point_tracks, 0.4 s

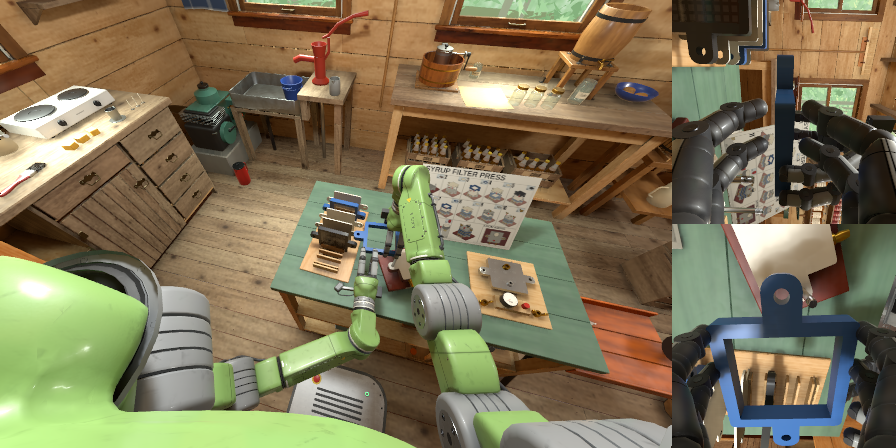R 187 47 775, -1 61 79, -15 78 -61, 114, tips 18 -66 148, 18 64 148, -18 64 148, -18 -65 148. L 104 102 747, 16 -78 60, 0 -61 -79, 27, tips 18 22 146, 18 -21 146, -18 -22 146, -18 22 146. Base. Camera 835, 0 -60 -80
0: (398.4, 214.2, 0.680)
1: (390.5, 221.7, 0.816)
2: (390.3, 254.2, 0.735)
3: (0.018, -0.066, 0.148)
4: (0.018, 0.064, 0.148)
5: (-0.018, 0.064, 0.148)
6: (-0.018, -0.065, 0.148)
10: (364.1, 289.5, 0.675)
11: (367.9, 250.5, 0.728)
12: (366.3, 257.8, 0.766)
13: (0.018, 0.022, 0.146)
14: (0.018, -0.021, 0.146)
15: (-0.018, -0.022, 0.146)
16: (-0.018, 0.022, 0.146)
base: (0.000, 0.000, 0.000)

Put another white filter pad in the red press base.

0: (414.8, 217.3, 0.681)
1: (402.7, 225.6, 0.813)
2: (407.3, 255.1, 0.740)
3: (0.018, -0.042, 0.151)
4: (0.018, 0.027, 0.150)
5: (-0.018, 0.028, 0.151)
6: (-0.018, -0.027, 0.150)
10: (358.0, 260.7, 0.678)
11: (360.7, 233.0, 0.770)
12: (358.6, 244.6, 0.793)
13: (0.018, 0.021, 0.146)
14: (0.018, -0.021, 0.147)
16: (-0.018, 0.021, 0.147)
